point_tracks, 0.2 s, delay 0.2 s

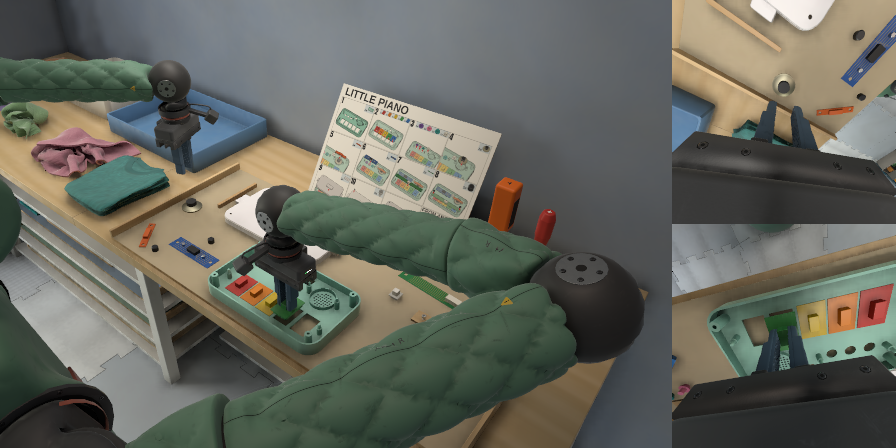R -92 146 1059, -1 80 60, -78 -38 50, 13. L -358 -137 1318, -1 81 59, -34 55 -76, 22. Camera 802, 1 -81 -59
0: (283.3, 251.0, 0.988)
1: (292.6, 303.9, 1.051)
2: (279.9, 296.2, 1.067)
10: (175.3, 118.1, 1.247)
11: (178.4, 169.0, 1.303)
12: (188.1, 160.6, 1.334)

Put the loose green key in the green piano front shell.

0: (283.6, 257.3, 0.997)
1: (290.3, 307.9, 1.063)
2: (282.6, 303.2, 1.073)
10: (175.4, 118.1, 1.247)
11: (178.4, 169.0, 1.303)
12: (188.2, 160.6, 1.334)
